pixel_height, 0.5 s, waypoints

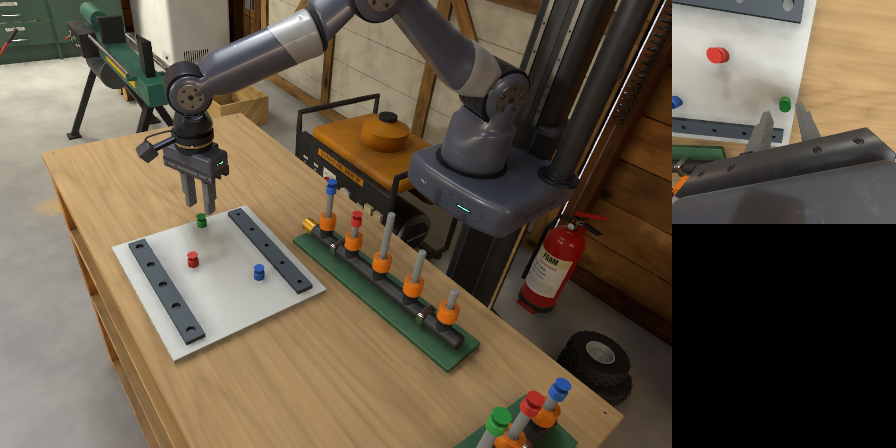R -208 515 715, 1 100 0, -88 1 48, 35. Base. Camera 577, 6 60 80, 100 -10 0

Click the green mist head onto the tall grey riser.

R201218025 B500500500
